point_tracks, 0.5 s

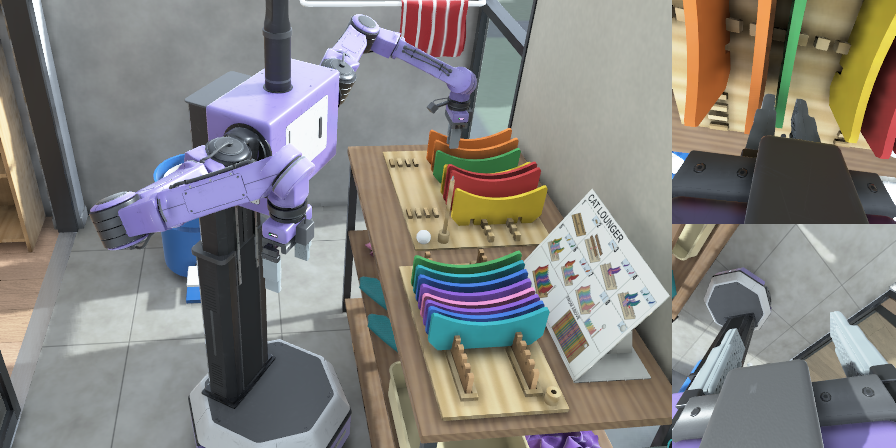R -88 81 1288, -3 81 59, -46 51 -73, 94. L 372 -260 2231, -3 81 58, 11 58 -81, 20. Base. Camera 1244, 4 -81 -59
0: (286.6, 213.9, 1.218)
1: (302.3, 250.6, 1.330)
2: (270.8, 285.0, 1.247)
10: (456.7, 107.1, 2.161)
11: (453.3, 144.4, 2.214)
12: (450.2, 138.2, 2.247)
base: (0.000, 0.000, 0.000)

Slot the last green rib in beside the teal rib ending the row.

10: (465.3, 114.2, 2.177)
11: (461.6, 151.0, 2.231)
12: (458.3, 144.7, 2.264)
